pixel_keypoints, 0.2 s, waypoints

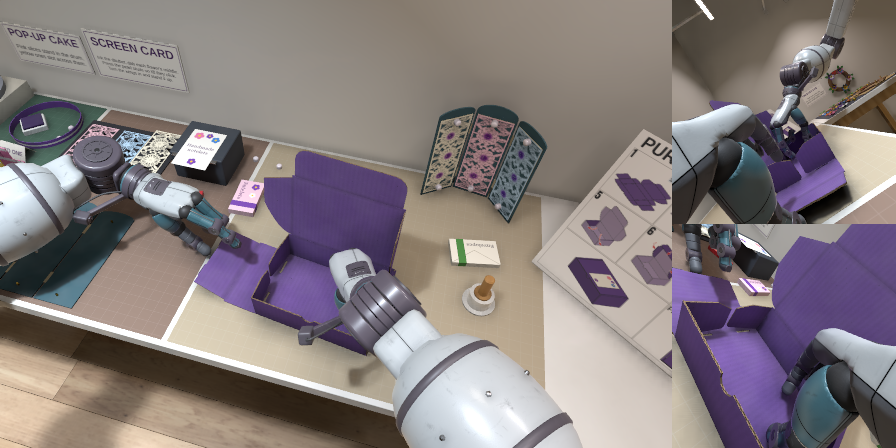R 24 136 819, 3 54 84, -16 -83 53, 25, tips 21 27 153, 22 89 155, 9 54 93. L -220 37 852, 58 67 46, -73 18 66, 50, tips 21 -10 153, 21 -106 155, 9 -55 93. Base. Camera 745, 3 -63 -77

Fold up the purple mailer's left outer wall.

R512576514515637512510599514t505500501i500500500m500500500 L334462504372534505394525501t500500500i500500500m500500500 B500500500
